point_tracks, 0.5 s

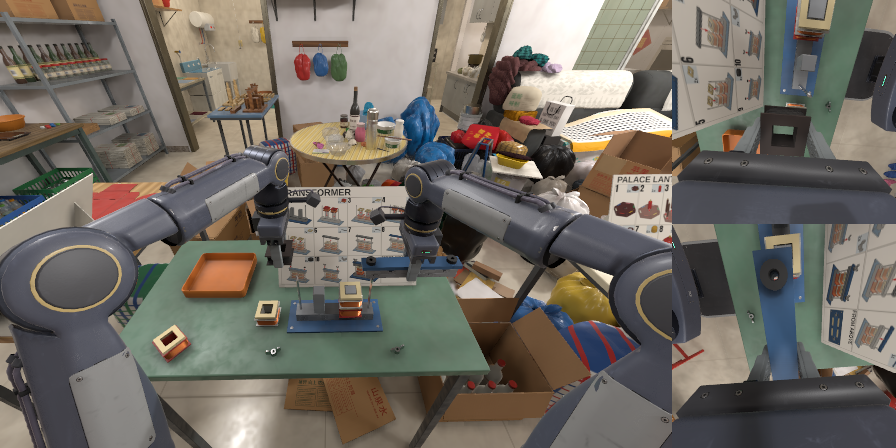R 168 104 589, 0 80 60, -2 -60 80, 32. L -133 69 618, 0 81 59, 2 59 -81, 57. Base. Camera 627, 0 -80 -60
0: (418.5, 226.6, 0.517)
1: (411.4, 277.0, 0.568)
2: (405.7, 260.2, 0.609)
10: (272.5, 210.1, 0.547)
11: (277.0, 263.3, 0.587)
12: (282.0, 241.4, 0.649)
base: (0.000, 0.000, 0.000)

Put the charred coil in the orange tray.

0: (418.9, 224.7, 0.513)
1: (411.1, 273.4, 0.569)
2: (406.8, 260.6, 0.601)
10: (238.7, 222.4, 0.613)
11: (245.5, 267.6, 0.659)
12: (251.7, 250.3, 0.711)
base: (0.000, 0.000, -0.001)
